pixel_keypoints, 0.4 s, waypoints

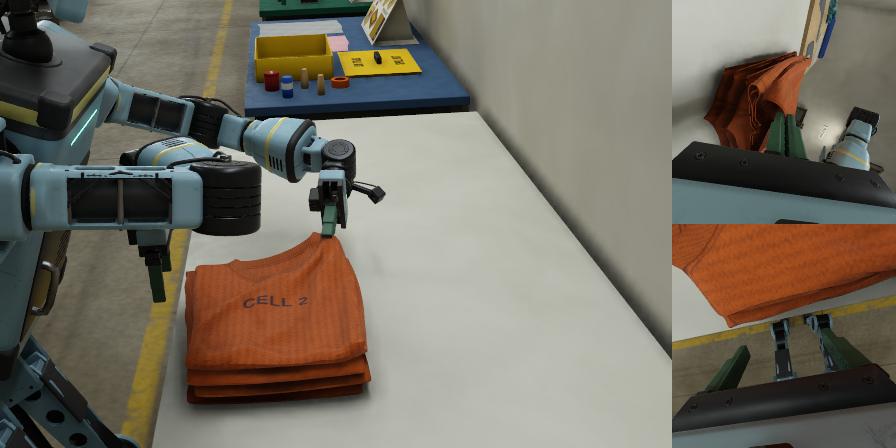R -303 97 1476, 3 91 42, 9 42 -90, 100. L -15 20 1556, -10 69 -71, -8 -72 -69, 2. Base. Camera 1584, -3 -91 -41

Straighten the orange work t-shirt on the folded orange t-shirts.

R318488500 L500463508492520508494536510 B500500500
